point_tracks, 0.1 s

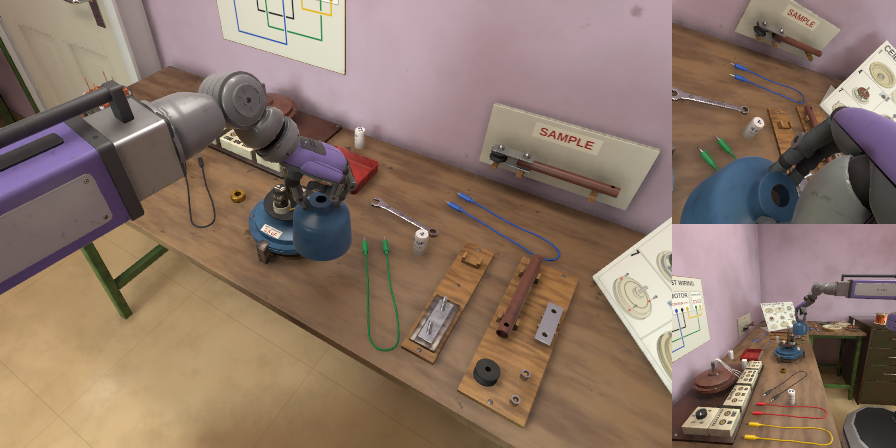R -22 -39 732, 1 71 70, 97 -18 17, 32, tips 15 21 121, 24 68 123, 6 69 122, -8 28 65, -17 31 56. Camera 696, -1 -71 -70
0: (318.7, 135.0, 0.648)
1: (305.4, 201.3, 0.728)
2: (337.0, 195.7, 0.737)
3: (0.015, 0.021, 0.121)
4: (0.024, 0.068, 0.123)
5: (0.006, 0.069, 0.122)
6: (-0.008, 0.028, 0.065)
7: (-0.017, 0.031, 0.056)

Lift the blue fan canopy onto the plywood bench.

0: (321.5, 171.6, 0.665)
1: (312.8, 231.7, 0.746)
2: (334.8, 227.5, 0.752)
3: (0.017, 0.042, 0.116)
4: (0.022, 0.057, 0.121)
5: (0.006, 0.059, 0.119)
6: (-0.008, 0.028, 0.064)
7: (-0.016, 0.031, 0.058)
